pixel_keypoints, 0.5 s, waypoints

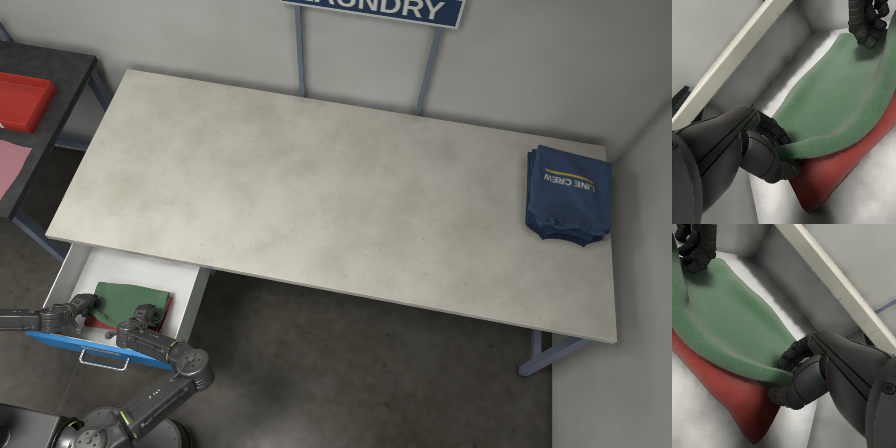R -664 334 1802, -2 44 90, 1 -90 44, 28, tips 11 19 104, 18 59 105, 4 60 105, -10 59 102, -23 61 92. L -854 302 1815, -2 44 90, -35 84 -42, 25, tips 12 -20 105, 17 -57 105, 3 -57 105, -11 -58 102, -23 -59 92. Base. Camera 2467, 2 -45 -89

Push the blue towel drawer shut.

R296625489305657483309631490t501492500i500509500m500509500r500510500l500509500 L242609488250640483260618489t500508500i500491500m500491500r501491500l500491500 B500501500
